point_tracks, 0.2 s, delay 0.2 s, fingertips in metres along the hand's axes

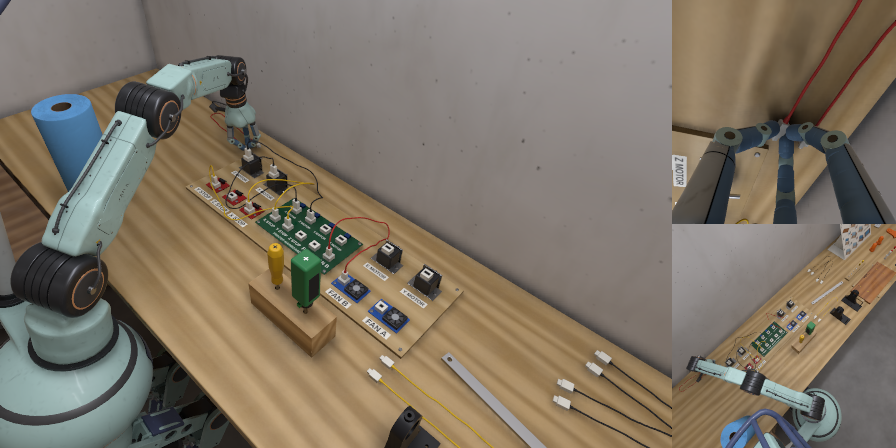R -279 -249 1411, 5 67 74, 79 -48 38, 7, tips 0 -14 146, 7 7 145, -7 7 145. Base. Camera 1679, 4 -73 -69
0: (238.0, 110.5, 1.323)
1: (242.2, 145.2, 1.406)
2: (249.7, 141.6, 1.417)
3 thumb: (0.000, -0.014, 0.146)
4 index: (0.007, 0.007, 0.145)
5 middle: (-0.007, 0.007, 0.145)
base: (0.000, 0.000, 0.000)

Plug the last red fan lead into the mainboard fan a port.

0: (229.2, 93.1, 1.245)
1: (236.7, 128.7, 1.336)
2: (242.9, 126.1, 1.341)
3 thumb: (0.000, -0.011, 0.144)
4 index: (0.006, 0.003, 0.143)
5 middle: (-0.006, 0.003, 0.143)
